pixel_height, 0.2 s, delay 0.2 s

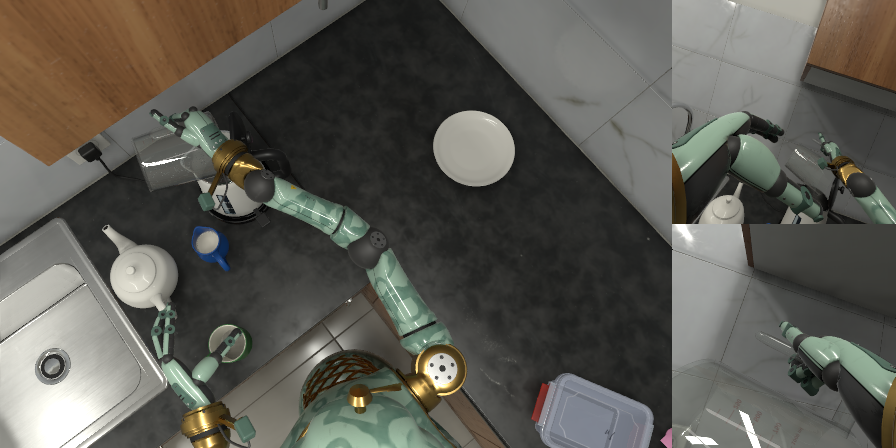R -286 823 379, -78 53 33, -18 -70 69, 0, tips 55 80 67, 19 38 52, 4 39 47. L -189 735 36, 25 32 92, 90 26 -34, 81, tips 13 10 103, 18 -89 104, 3 -89 105. Camera 1191, 0 97 24, 100 0 0

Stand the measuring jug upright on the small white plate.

R169129367503495495500t499500501i500501495m500503497 L202322456500500500500
